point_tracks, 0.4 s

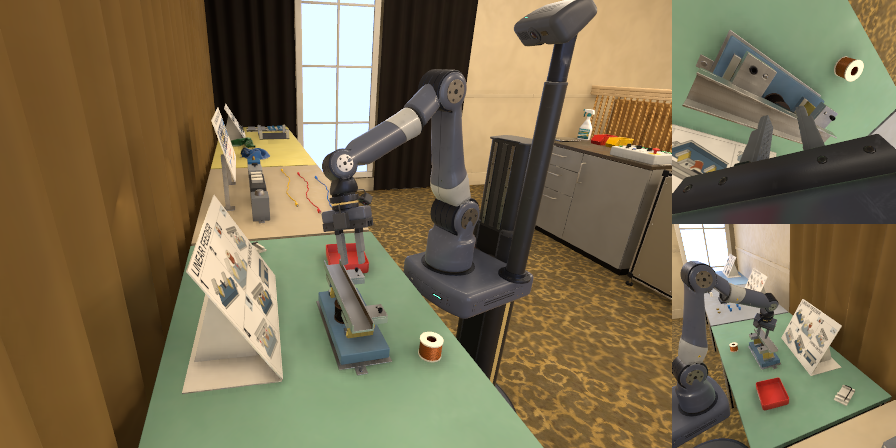R 40 83 915, 14 99 6, 90 -10 -43, 33. Base. Camera 586, 2 -93 -38
0: (344.7, 208.0, 0.908)
1: (341.8, 258.7, 0.926)
2: (362.1, 257.3, 0.903)
base: (0.000, 0.000, 0.000)

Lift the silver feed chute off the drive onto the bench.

0: (342.5, 208.7, 0.907)
1: (343.9, 259.5, 0.925)
2: (357.4, 258.7, 0.882)
